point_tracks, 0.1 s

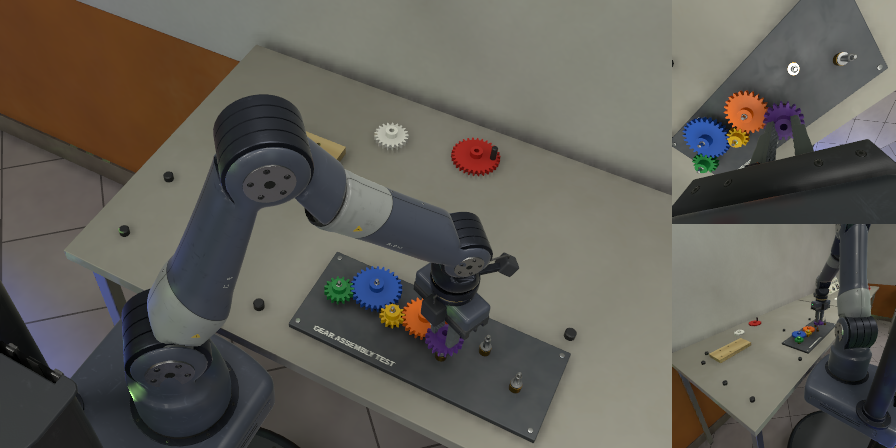R 168 166 1260, 1 62 78, 61 62 -50, 22. Base. Camera 1177, 0 -62 -78
0: (452.2, 287.3, 1.166)
1: (435.1, 321.7, 1.271)
2: (453.7, 340.6, 1.250)
base: (0.000, 0.000, 0.000)

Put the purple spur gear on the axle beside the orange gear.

0: (452.1, 288.6, 1.169)
1: (439.9, 327.6, 1.268)
2: (448.8, 336.7, 1.258)
